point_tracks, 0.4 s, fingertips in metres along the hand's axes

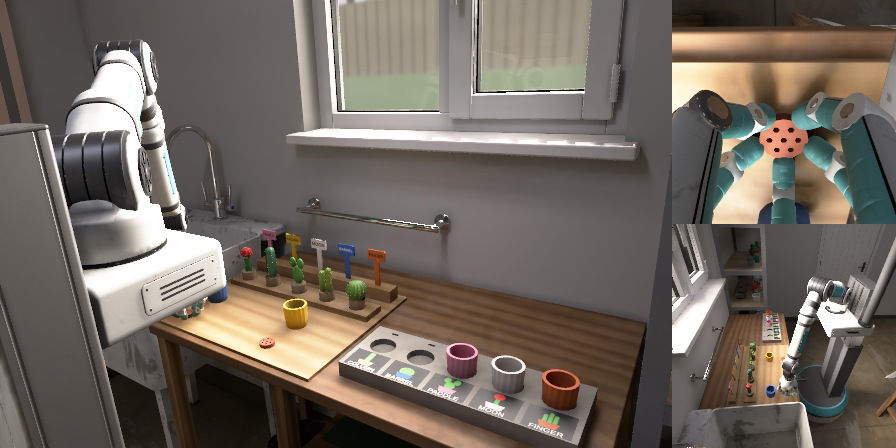R -390 226 1313, 7 95 31, 0 -31 95, 31, tips 0 -24 146, 22 -8 146, 14 19 146, -14 19 146, -23 -7 146. Base. Camera 1383, -7 -95 -31
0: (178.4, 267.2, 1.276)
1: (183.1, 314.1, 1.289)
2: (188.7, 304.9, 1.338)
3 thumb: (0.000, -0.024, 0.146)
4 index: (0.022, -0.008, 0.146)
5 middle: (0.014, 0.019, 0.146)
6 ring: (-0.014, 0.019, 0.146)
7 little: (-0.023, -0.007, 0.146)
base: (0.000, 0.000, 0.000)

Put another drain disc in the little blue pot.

0: (177.1, 258.2, 1.269)
1: (182.6, 304.2, 1.288)
2: (186.7, 297.8, 1.323)
3 thumb: (0.000, -0.020, 0.144)
4 index: (0.016, -0.006, 0.143)
5 middle: (0.010, 0.014, 0.143)
6 ring: (-0.009, 0.014, 0.143)
7 little: (-0.015, -0.005, 0.143)
